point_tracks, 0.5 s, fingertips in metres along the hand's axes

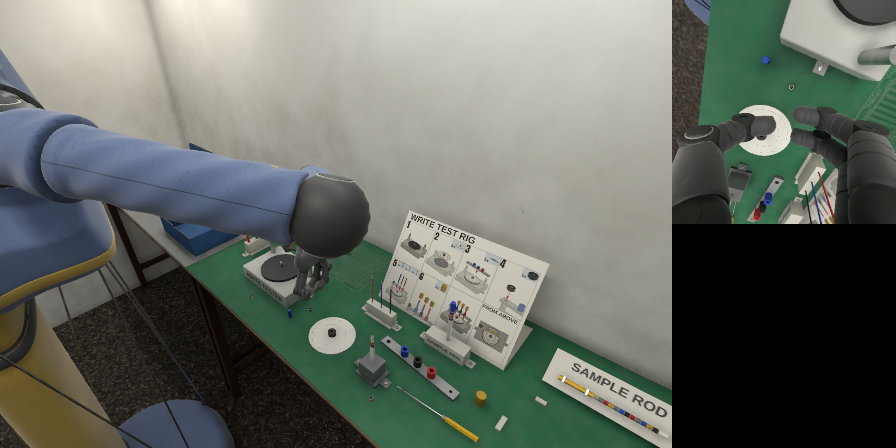R -68 201 1114, 5 86 51, 47 -47 75, 18, tips 0 -21 158, 15 19 160, -15 19 160. Base. Camera 1653, -5 -85 -52
0: (308.9, 257.4, 1.053)
1: (309.0, 293.6, 1.100)
2: (315.5, 286.0, 1.128)
3 thumb: (0.000, -0.021, 0.158)
4 index: (0.015, 0.019, 0.160)
5 middle: (-0.015, 0.019, 0.160)
base: (0.000, 0.000, 0.000)

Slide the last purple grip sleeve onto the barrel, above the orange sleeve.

0: (305.9, 269.6, 1.099)
1: (305.1, 303.3, 1.149)
2: (313.2, 296.4, 1.174)
5 middle: (-0.015, 0.020, 0.161)
